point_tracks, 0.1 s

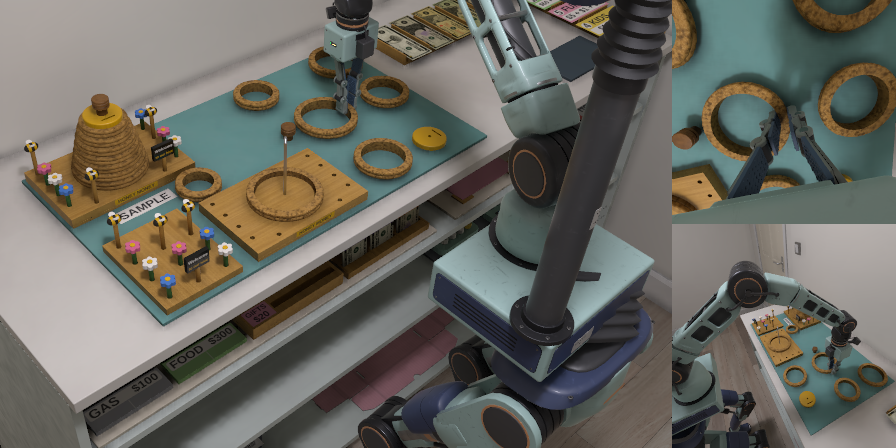R 23 -256 1758, -5 74 67, 73 -43 53, 14. Base. Camera 1021, 5 -74 -67
0: (349.2, 49.9, 1.677)
1: (339.8, 103.3, 1.749)
2: (351.7, 97.5, 1.767)
base: (0.000, 0.000, 0.000)

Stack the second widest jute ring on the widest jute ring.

0: (349.7, 42.8, 1.666)
1: (342.7, 95.6, 1.742)
2: (349.7, 92.3, 1.752)
